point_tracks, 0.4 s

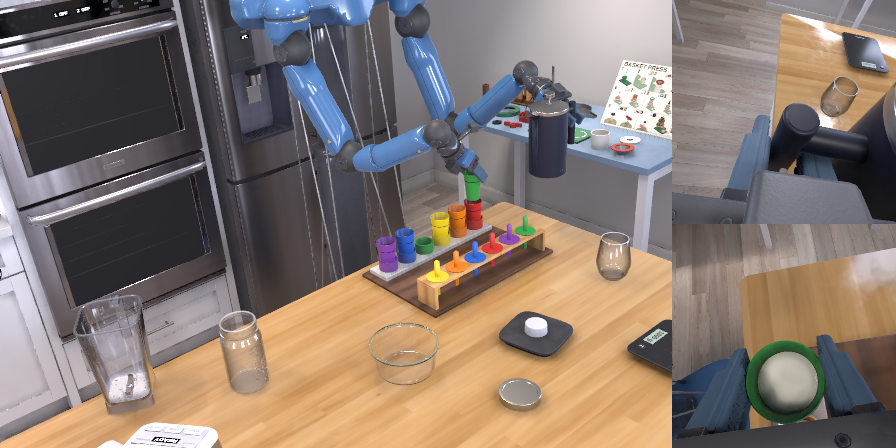R 410 -146 2127, 59 46 66, 60 30 -74, 53. L 688 -300 2080, 51 71 -49, -84 28 -47, 24. Base. Camera 1049, -11 -89 -44
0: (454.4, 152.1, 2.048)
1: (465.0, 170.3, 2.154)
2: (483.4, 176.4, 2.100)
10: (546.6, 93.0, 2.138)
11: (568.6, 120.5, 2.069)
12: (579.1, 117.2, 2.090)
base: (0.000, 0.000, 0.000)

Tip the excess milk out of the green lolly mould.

0: (451.3, 154.5, 2.044)
1: (464.8, 170.1, 2.148)
2: (480.9, 175.4, 2.100)
10: (546.3, 92.1, 2.139)
11: (570.8, 118.5, 2.075)
12: (575.6, 117.2, 2.084)
